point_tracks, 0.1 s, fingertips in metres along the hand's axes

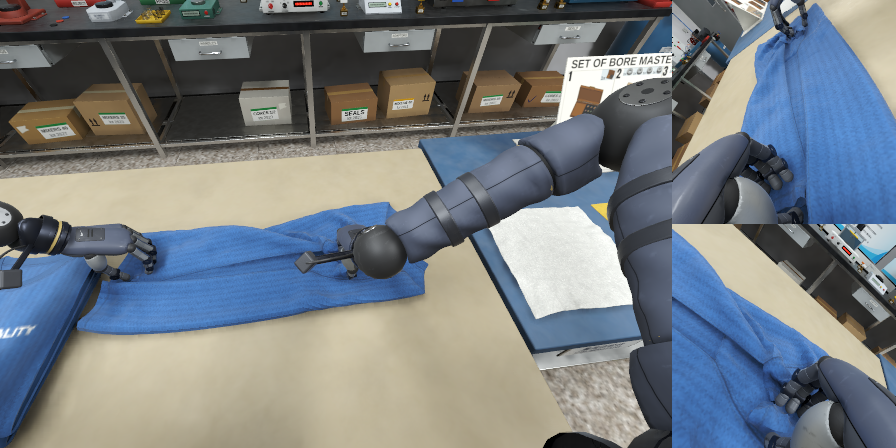R 25 85 615, 0 64 77, -19 -76 63, 28, tips 15 25 125, 21 68 125, 4 68 125, -12 69 122, -28 71 109. L -415 99 611, 2 65 76, -89 37 -29, 27, tips 15 -26 124, 21 -68 125, 4 -68 125, -12 -69 122, -27 -71 109. Base. Head -7 49. Camera 546, 0 -66 -75
0: (349.3, 227.8, 0.522)
1: (349.5, 273.9, 0.600)
2: (344.6, 254.4, 0.630)
3 thumb: (0.015, 0.025, 0.125)
4 index: (0.021, 0.068, 0.125)
5 middle: (0.004, 0.068, 0.125)
6 ring: (-0.012, 0.069, 0.122)
7 little: (-0.028, 0.071, 0.109)
10: (97.8, 234.7, 0.520)
11: (122.2, 275.4, 0.604)
12: (146.8, 266.0, 0.618)
13 thumb: (0.015, -0.026, 0.124)
14 index: (0.021, -0.068, 0.125)
15 middle: (0.004, -0.068, 0.125)
16 ring: (-0.012, -0.069, 0.122)
17 little: (-0.027, -0.071, 0.109)
base: (0.000, 0.000, 0.000)
head: (-0.121, 0.850)

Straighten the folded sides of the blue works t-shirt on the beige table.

0: (349.3, 227.7, 0.522)
1: (349.4, 273.4, 0.600)
2: (344.7, 254.7, 0.629)
3 thumb: (0.015, 0.027, 0.125)
4 index: (0.021, 0.066, 0.126)
5 middle: (0.004, 0.066, 0.125)
6 ring: (-0.012, 0.067, 0.122)
7 little: (-0.028, 0.069, 0.109)
10: (97.8, 234.7, 0.520)
11: (122.5, 275.2, 0.605)
12: (146.4, 266.1, 0.618)
13 thumb: (0.015, -0.027, 0.124)
14 index: (0.021, -0.066, 0.125)
15 middle: (0.004, -0.066, 0.125)
16 ring: (-0.012, -0.067, 0.122)
17 little: (-0.027, -0.069, 0.109)
head: (-0.119, 0.850)
